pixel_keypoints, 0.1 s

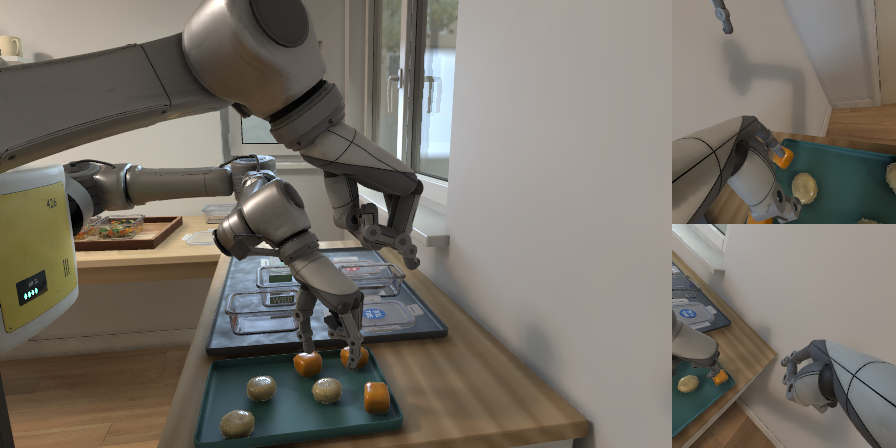R 30 45 414, 0 97 22, 92 -8 37, 0, tips 27 85 103, 31 114 134, 5 43 70, -11 40 63. L -10 191 617, 0 98 22, -85 -12 52, 40, tips 12 -12 134, 16 -90 135, 7 -47 80, -11 -43 71. Base. Camera 402, 0 -98 -22

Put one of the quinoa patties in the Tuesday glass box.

R531383500520568500538564500t500501499i500505497m500500499r500500500 L492585504475689506511708502t500500500i500500500m501500500r501500500 B500500500
